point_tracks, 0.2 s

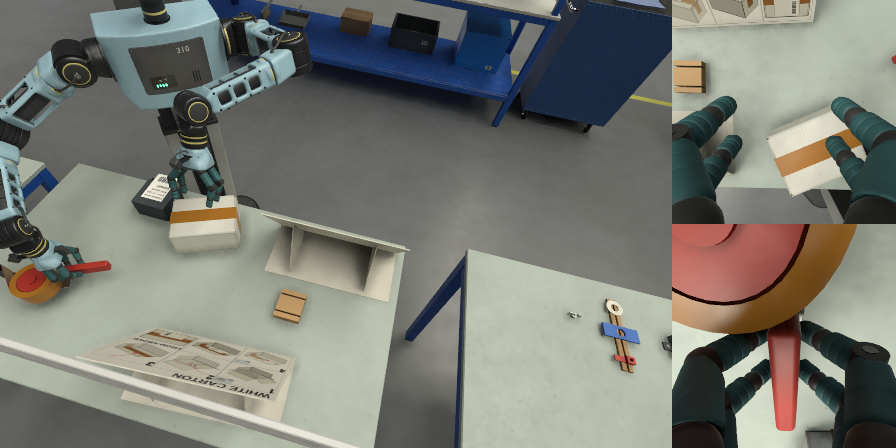R -787 139 1025, 6 54 84, -20 -82 54, 15, tips 19 -15 131, 19 17 131, -19 17 130, -19 -15 130. L -360 -73 881, -16 86 49, -97 -23 8, 74, tips 19 45 131, 19 -45 131, -19 -45 131, -19 45 131. Base. Camera 1835, 8 -57 -81
0: (41.3, 250.4, 0.924)
1: (71.1, 274.6, 1.016)
2: (73.6, 264.2, 1.035)
3: (0.019, -0.015, 0.131)
4: (0.019, 0.017, 0.131)
5: (-0.019, 0.017, 0.130)
6: (-0.019, -0.015, 0.130)
10: (193.5, 149.9, 0.822)
11: (178.4, 190.5, 0.885)
12: (212.4, 198.8, 0.877)
13: (0.019, 0.045, 0.131)
14: (0.019, -0.045, 0.131)
15: (-0.019, -0.045, 0.131)
16: (-0.019, 0.045, 0.131)
base: (0.000, 0.000, 0.000)

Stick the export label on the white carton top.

0: (47.7, 254.3, 0.945)
1: (76.2, 275.8, 1.040)
2: (77.6, 270.0, 1.051)
3: (0.019, 0.007, 0.120)
4: (0.020, -0.021, 0.105)
5: (-0.018, -0.019, 0.108)
6: (-0.018, 0.020, 0.108)
10: (193.8, 149.7, 0.822)
11: (178.7, 190.3, 0.885)
12: (212.6, 198.6, 0.878)
